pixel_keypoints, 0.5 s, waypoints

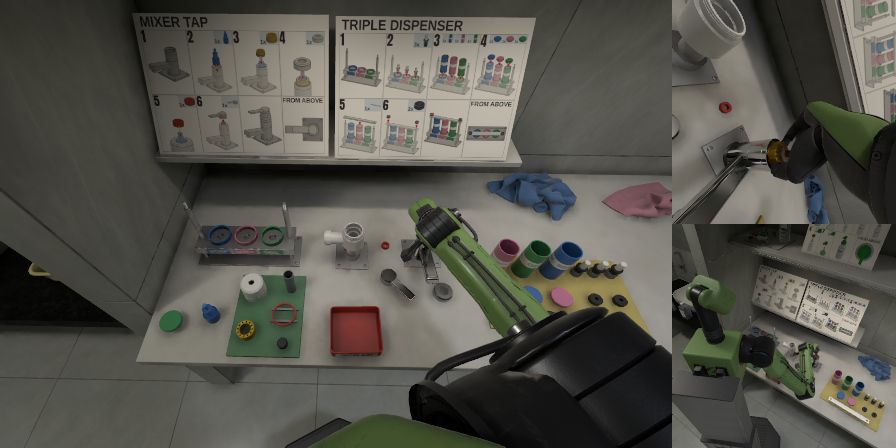R 238 14 827, 47 39 79, -32 -76 56, 18, tips 16 24 124, 15 69 125, 7 45 63, -10 42 56. Base. Head -25 53. Camera 787, 0 -60 -80

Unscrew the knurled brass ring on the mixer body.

R590536483597512511588508491t501524493i503476493m500500500r500500500 B500500499
